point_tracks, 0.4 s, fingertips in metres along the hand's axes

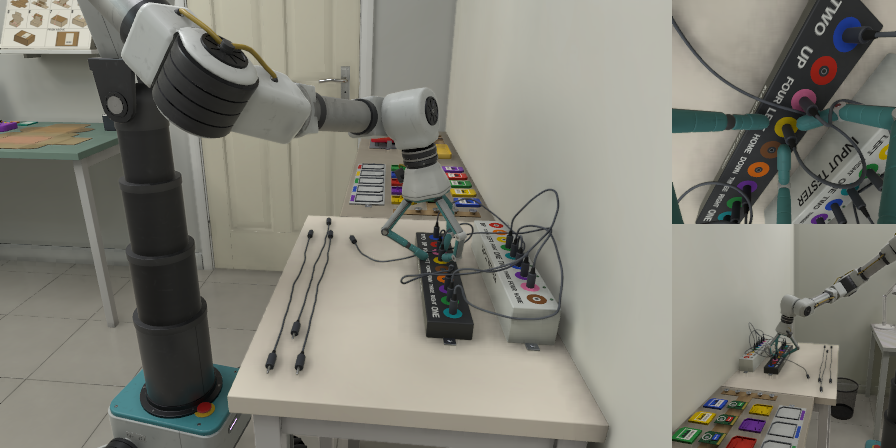R 196 80 891, 24 91 33, 97 -18 -18, 33, tips 0 -24 167, 18 11 167, -19 11 167. Base. Camera 426, 0 -93 -38
0: (428.6, 206.8, 0.851)
1: (425.5, 268.3, 0.895)
2: (453.7, 263.5, 0.886)
3 thumb: (0.000, -0.024, 0.167)
4 index: (0.018, 0.011, 0.167)
5 middle: (-0.019, 0.011, 0.167)
base: (0.000, 0.000, 0.000)

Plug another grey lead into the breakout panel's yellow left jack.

0: (429.2, 202.6, 0.848)
1: (421.2, 265.3, 0.895)
2: (459.6, 258.7, 0.882)
3 thumb: (0.000, -0.030, 0.168)
4 index: (0.032, 0.018, 0.167)
5 middle: (-0.026, 0.015, 0.167)
